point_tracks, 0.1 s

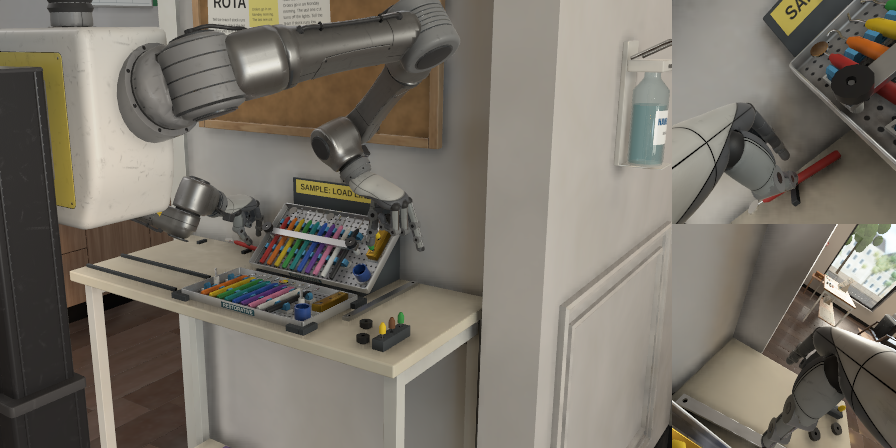R 117 34 1509, 12 94 31, 80 9 -59, 66, tips 10 -4 135, 16 107 136, 7 48 75, -11 44 68. L -205 29 1891, 19 76 62, -56 60 -57, 8, tips 16 -33 134, 17 -68 136, 7 -47 80, -11 -43 72. Camera 545, -1 -97 -25
0: (388.2, 182.2, 1.472)
1: (376.3, 238.0, 1.535)
2: (412.9, 242.6, 1.484)
3: (0.010, -0.004, 0.135)
4: (0.016, 0.107, 0.136)
5: (0.007, 0.048, 0.075)
6: (-0.011, 0.044, 0.068)
10: (239.2, 196.9, 1.816)
11: (248.8, 238.2, 1.883)
12: (255.9, 231.2, 1.899)
13: (0.016, -0.033, 0.134)
14: (0.017, -0.068, 0.136)
15: (0.007, -0.047, 0.080)
16: (-0.011, -0.043, 0.072)

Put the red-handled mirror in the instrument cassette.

0: (388.2, 182.2, 1.472)
1: (374.9, 237.8, 1.537)
2: (414.3, 242.8, 1.482)
3: (0.009, -0.010, 0.134)
4: (0.016, 0.113, 0.135)
5: (0.006, 0.047, 0.080)
6: (-0.011, 0.043, 0.071)
10: (239.2, 196.8, 1.816)
11: (248.8, 238.2, 1.882)
12: (255.9, 231.2, 1.898)
13: (0.016, -0.034, 0.134)
14: (0.016, -0.068, 0.136)
